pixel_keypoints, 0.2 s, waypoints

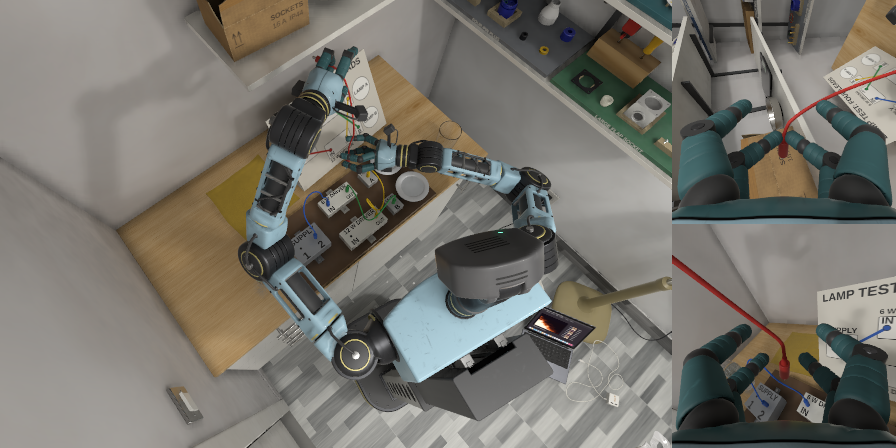R 33 -197 1075, -98 -9 20, 20 -69 69, 66, tips 19 -41 131, 19 41 131, -19 25 131, -19 -26 131. L 6 -302 757, 32 -71 63, -20 60 77, 66, tips 19 41 131, 19 -41 131, -19 -9 127, -19 9 127. Base. Camera 1260, 0 -35 -94

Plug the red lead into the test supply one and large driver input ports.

R555397500t500500500i500501500m500500500r500500500 L481315500498299503507235497t500499500i500500500m500513493r500486493 B500500500
